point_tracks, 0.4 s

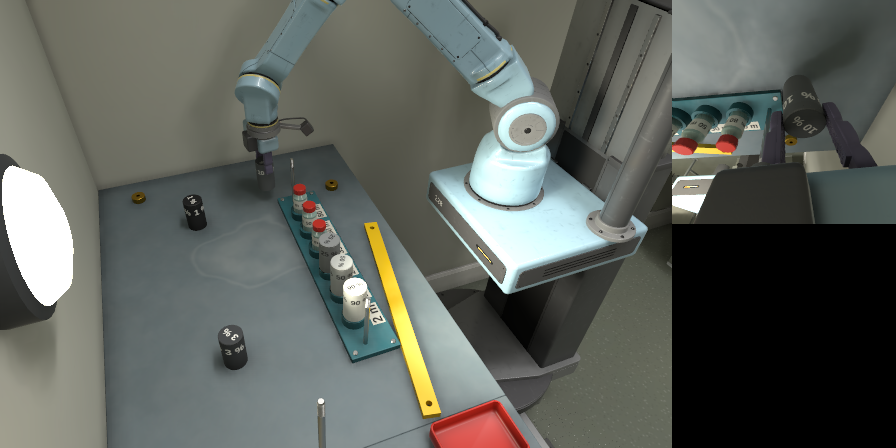R -151 -125 1119, -1 75 66, -47 -58 66, 39. Camera 736, 0 -76 -65
0: (261.7, 117.6, 1.040)
1: (271.6, 173.1, 1.099)
2: (261.4, 159.4, 1.138)

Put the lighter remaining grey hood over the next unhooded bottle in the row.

0: (263.2, 81.4, 0.966)
1: (273.2, 142.5, 1.027)
2: (263.3, 130.0, 1.063)
